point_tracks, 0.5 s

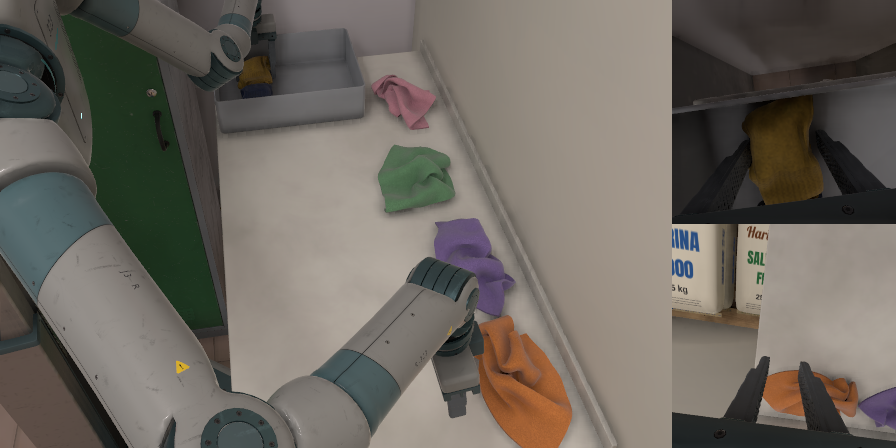R 169 247 938, 18 65 74, -17 -72 67, 38. L -218 -407 1754, 1 65 76, 99 -13 11, 84. Base. Camera 1029, -1 -68 -73
0: (446.6, 352.0, 0.849)
1: (457.0, 411.7, 0.918)
2: (445.3, 375.6, 0.957)
10: (249.9, 34.8, 1.662)
11: (273.7, 71.1, 1.759)
12: (235.4, 75.2, 1.748)
base: (0.000, 0.000, 0.000)

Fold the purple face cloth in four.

0: (446.8, 352.2, 0.849)
1: (457.1, 411.8, 0.918)
2: (445.4, 375.6, 0.957)
10: (250.0, 34.7, 1.662)
11: (278.7, 70.4, 1.761)
12: (230.4, 75.6, 1.747)
